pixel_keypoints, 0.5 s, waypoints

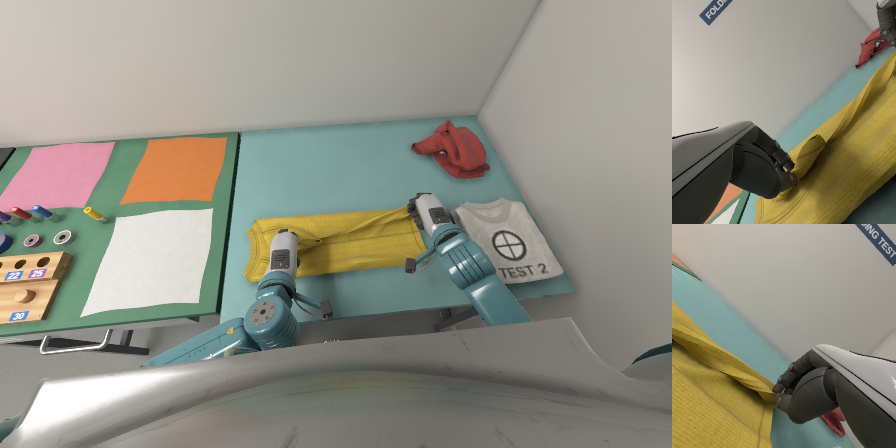R 195 -26 642, -5 3 100, -9 -100 2, 0, tips 13 46 120, 22 56 125, 4 58 124. L -101 55 593, -4 3 100, 9 100 -2, 0, tips 15 -40 124, 21 -55 126, 4 -53 123. Base. Head -6 60. Camera 578, 0 -50 -87

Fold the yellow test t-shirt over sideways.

R597471496578505485576475501t502477504i499514501m500513501 L447535492456557485455523498t500517500i500484499m500481502
